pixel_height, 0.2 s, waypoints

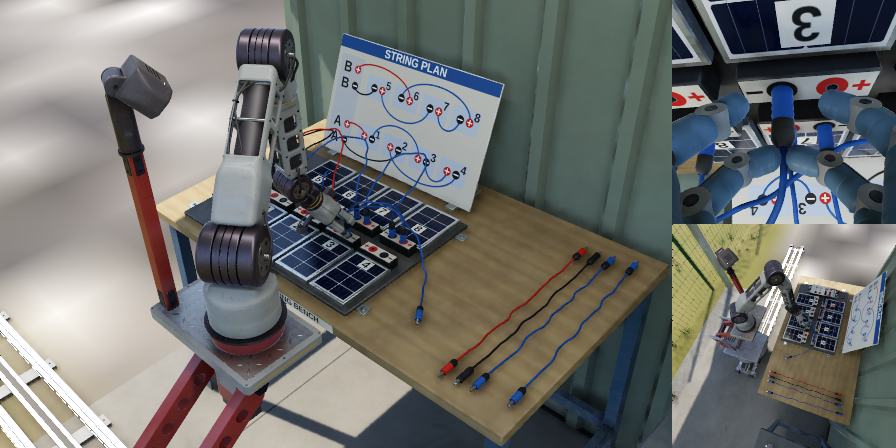R -51 1181 1648, 45 80 39, -65 -1 76, 43, tips 18 -29 147, 18 30 147, -18 8 140, -18 -10 140. Camera 1267, -3 58 81, 100 6 0

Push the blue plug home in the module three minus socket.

R342227076498500501499t500500500i500500500m500483492r500519492
